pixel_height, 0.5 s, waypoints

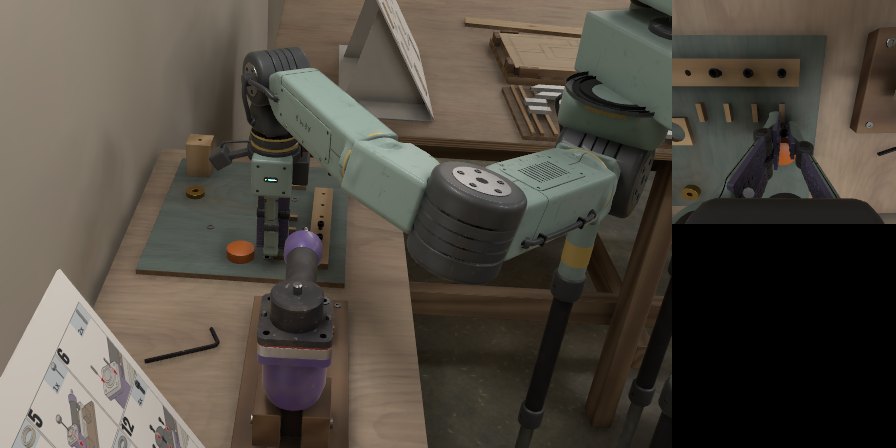R -51 626 968, 0 100 0, -3 0 -100, 9. Camera 666, 3 52 85, 100 -6 0

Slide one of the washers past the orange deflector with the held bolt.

R261253041500499500491
